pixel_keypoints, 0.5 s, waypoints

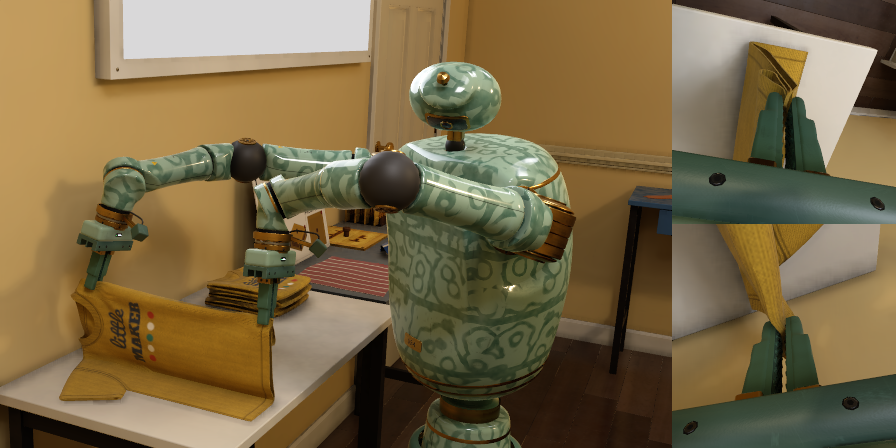R -471 114 1644, -31 94 11, -38 -2 -92, 5. L -125 166 1499, -9 100 2, -39 -2 -92, 5. Base. Camera 685, 4 -97 -23

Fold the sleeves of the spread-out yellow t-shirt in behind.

R286515521272599518262599515 L442553522433653520437652516 B500500500
